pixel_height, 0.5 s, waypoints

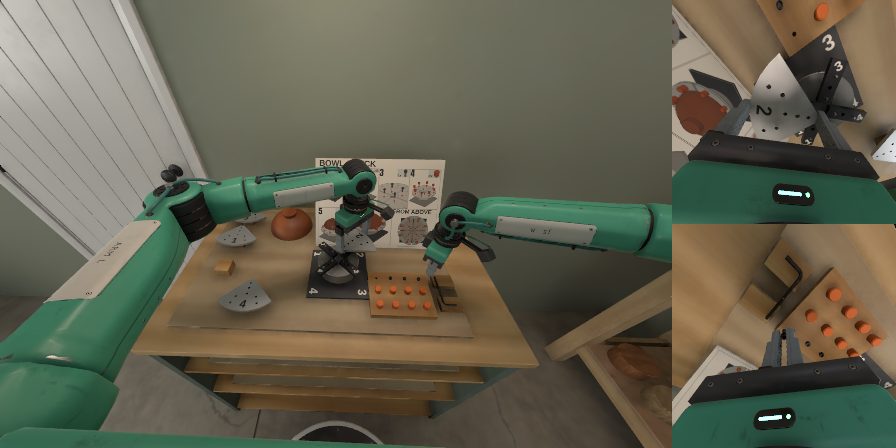R 270 517 389, 0 100 1, -66 0 -75, 8. L 51 480 470, 0 100 0, -72 0 -69, 95. Base. Camera 604, 0 67 75, 100 0 0

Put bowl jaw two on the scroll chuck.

R431268087500500500492 L352243107500501500491 B500500500
